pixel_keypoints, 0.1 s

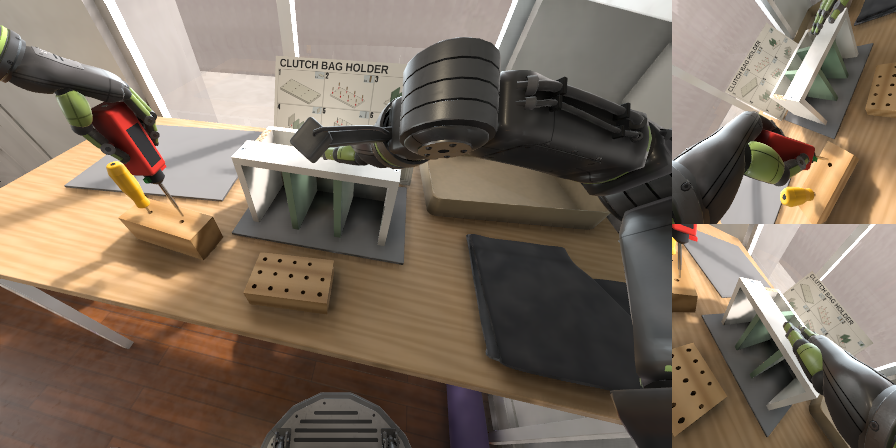R 30 -51 398, -4 59 80, -31 -77 56, 29, tips 56 104 74, 27 143 97, 4 153 102, -18 145 98, -40 123 85. L -331 -129 402, -5 62 78, -72 52 -46, 28, tips 38 -28 122, 17 -76 126, 4 -67 125, -12 -63 121, -28 -88 110. Base. Head 0 47. Camera 454, 0 -68 -73

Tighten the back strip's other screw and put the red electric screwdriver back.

R527348500523466503513438497i500500500m500500500r500500500l500500500 L238254498284385507307374490t494474491i502521495m500506498r500501500l500500500 B500500500 E499500
